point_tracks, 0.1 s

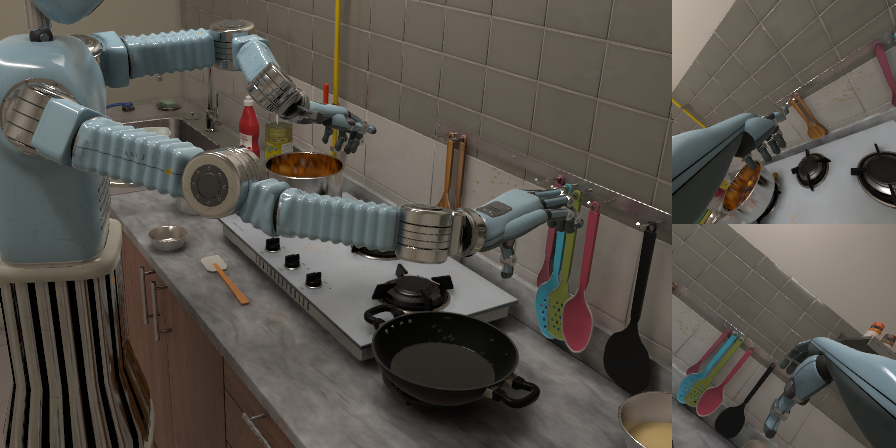R 291 32 1163, 39 69 61, 73 -64 26, 95, tips 16 34 126, 25 145 127, 6 145 127, -11 145 122, -28 148 106. L 8 -136 1575, 6 90 44, -62 38 -68, 0, tips 66 -134 68, 24 -124 113, 5 -130 120, -14 -121 115, -34 -106 98. Camera 779, 3 -92 -39
0: (509.7, 186.2, 1.090)
1: (504.5, 269.5, 1.148)
2: (555.3, 219.9, 1.178)
3: (0.016, 0.034, 0.126)
4: (0.025, 0.145, 0.127)
5: (0.006, 0.145, 0.127)
6: (-0.011, 0.145, 0.122)
7: (-0.028, 0.148, 0.106)
10: (335.2, 98.4, 1.523)
11: (335.8, 157.4, 1.569)
12: (341.9, 154.3, 1.582)
13: (0.066, -0.134, 0.068)
14: (0.024, -0.124, 0.113)
15: (0.005, -0.130, 0.120)
16: (-0.014, -0.121, 0.115)
17: (-0.034, -0.106, 0.098)

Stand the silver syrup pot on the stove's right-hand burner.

0: (509.9, 186.1, 1.090)
1: (504.8, 269.3, 1.148)
2: (555.6, 219.8, 1.178)
3: (0.016, 0.033, 0.127)
10: (322.4, 97.9, 1.568)
11: (324.2, 155.0, 1.615)
12: (329.8, 151.6, 1.630)
13: (0.065, -0.134, 0.067)
16: (-0.014, -0.122, 0.115)
17: (-0.034, -0.105, 0.098)
